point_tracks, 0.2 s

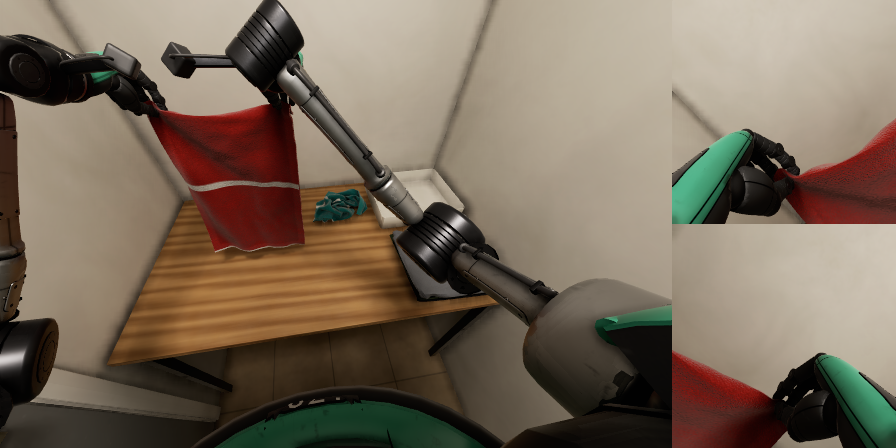R -115 -237 443, -7 23 97, -13 -97 22, 0, tips 16 47 121, 22 59 126, 3 56 125, -13 51 121, -28 53 109. L -346 -211 422, -7 24 97, 15 96 -22, 0, tips 17 -48 121, 29 -58 126, 3 -57 125, -13 -52 121, -27 -54 109. Base. Head -9 46. Camera 686, -1 -69 -73
0: (261.8, 41.3, 0.327)
1: (277.4, 107.3, 0.441)
2: (276.6, 98.8, 0.445)
3: (0.016, 0.047, 0.121)
4: (0.022, 0.059, 0.126)
5: (0.003, 0.056, 0.125)
6: (-0.013, 0.051, 0.121)
7: (-0.028, 0.053, 0.109)
10: (88.0, 47.6, 0.306)
11: (151.1, 115.5, 0.420)
12: (151.5, 106.5, 0.425)
13: (0.017, -0.048, 0.121)
14: (0.029, -0.058, 0.126)
15: (0.003, -0.057, 0.125)
16: (-0.013, -0.052, 0.121)
17: (-0.027, -0.054, 0.109)
base: (0.000, 0.000, 0.000)
head: (-0.152, 0.799)

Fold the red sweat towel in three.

0: (258.4, 25.3, 0.314)
1: (275.5, 97.5, 0.428)
2: (274.7, 88.8, 0.433)
3: (0.021, 0.077, 0.102)
4: (0.019, 0.035, 0.115)
5: (0.005, 0.045, 0.120)
10: (76.8, 30.3, 0.293)
11: (145.0, 105.1, 0.407)
12: (145.5, 95.9, 0.412)
13: (0.021, -0.078, 0.102)
14: (0.020, -0.037, 0.116)
15: (0.004, -0.047, 0.120)
